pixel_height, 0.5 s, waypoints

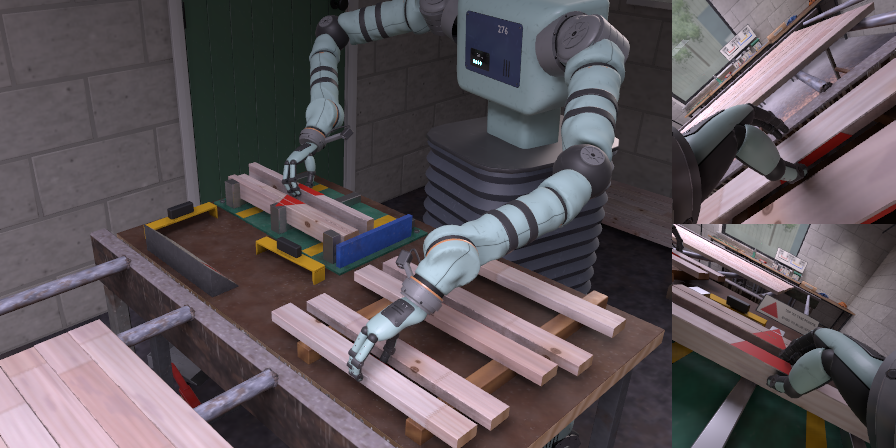R -75 643 1446, 9 90 -42, -77 -21 -60, 15, tips 13 24 104, 18 52 105, 3 52 105. L 55 652 832, -22 98 3, 72 14 68, 51, tips 13 -8 104, 18 -71 105, 3 -71 105. Base. Camera 705, 0 45 89, 100 -1 0

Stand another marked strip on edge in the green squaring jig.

R303194054500500500485t503523491i499486495m500492497 L369366047500500500501t500501500i500500500m500500500 B500500500
